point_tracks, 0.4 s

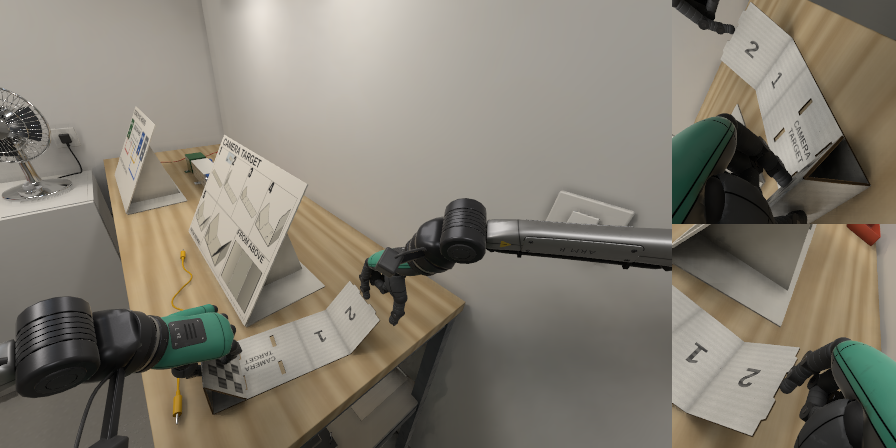R 79 144 496, -5 90 44, -53 -40 75, 37, tips 15 11 124, 17 83 126, 6 44 74, -10 41 66, -22 39 60. L -189 216 427, -21 65 73, -85 25 -47, 11, tips 15 -29 124, 15 -65 125, 6 -45 62, -11 -43 56, -22 -42 51. Base. Camera 454, 3 -86 -51
0: (387.8, 245.8, 0.443)
1: (389.8, 313.8, 0.474)
2: (369.0, 294.1, 0.517)
3: (0.015, 0.011, 0.124)
4: (0.017, 0.083, 0.126)
5: (0.006, 0.044, 0.074)
6: (-0.010, 0.041, 0.066)
7: (-0.022, 0.039, 0.060)
10: (201.4, 335.7, 0.339)
11: (201.5, 368.0, 0.419)
12: (222.9, 358.2, 0.434)
13: (0.015, -0.029, 0.124)
14: (0.015, -0.065, 0.125)
15: (0.006, -0.045, 0.062)
16: (-0.011, -0.043, 0.056)
17: (-0.022, -0.042, 0.051)
base: (0.000, 0.000, 0.000)

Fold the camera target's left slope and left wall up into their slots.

0: (400.4, 254.7, 0.471)
1: (401.9, 318.6, 0.502)
2: (380.9, 299.6, 0.545)
4: (0.016, 0.083, 0.126)
5: (0.006, 0.044, 0.073)
7: (-0.021, 0.039, 0.059)
10: (203.2, 339.1, 0.344)
11: (206.6, 369.4, 0.426)
12: (220.2, 363.1, 0.436)
13: (0.016, -0.047, 0.119)
14: (0.018, -0.048, 0.120)
15: (0.006, -0.046, 0.063)
